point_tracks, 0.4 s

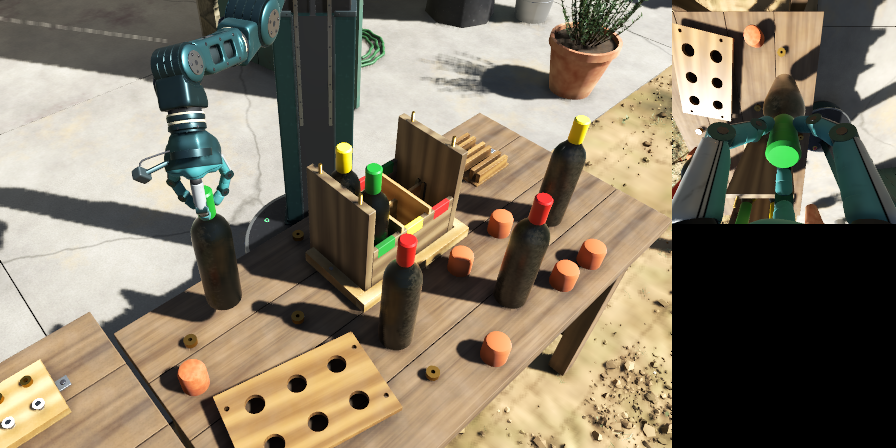R -232 -35 1013, 0 70 72, -20 -70 68, 26, tips 0 -21 152, 18 10 152, -19 11 151. Base. Camera 1037, 0 -70 -72
0: (191.0, 149.7, 0.927)
1: (204.0, 212.5, 0.997)
2: (203.0, 194.6, 1.029)
3: (0.000, -0.021, 0.152)
4: (0.018, 0.010, 0.152)
5: (-0.019, 0.011, 0.151)
base: (0.000, 0.000, 0.000)

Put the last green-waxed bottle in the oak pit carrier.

0: (183.2, 126.9, 0.915)
1: (196.8, 189.2, 0.991)
2: (196.1, 177.3, 1.012)
3: (0.000, 0.003, 0.138)
4: (-0.009, -0.009, 0.132)
5: (0.006, -0.005, 0.134)
